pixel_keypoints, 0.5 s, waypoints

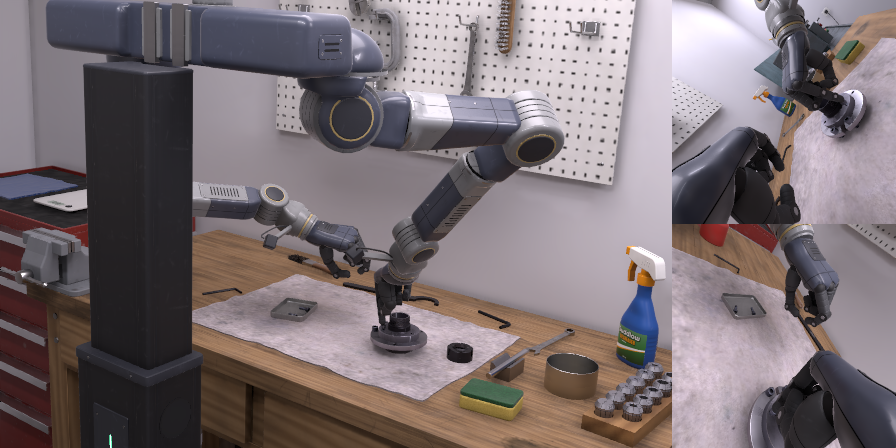R 93 184 1701, -7 94 33, -16 -34 93, 0, tips 21 44 81, 18 43 123, 6 44 75, -10 40 66, -22 39 60. L 43 109 1834, 45 82 35, -83 24 51, 9, tips 18 -30 106, 18 -64 108, 6 -44 74, -10 -40 66, -21 -39 60. Base. Camera 677, 4 -97 -26

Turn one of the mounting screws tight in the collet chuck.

R548560501543648501551644496t500501500i496515504m500500500r500500500l500500500 L494507500515577499524574501t500499500i500500500m500501499r500500499l500500500 B500500500
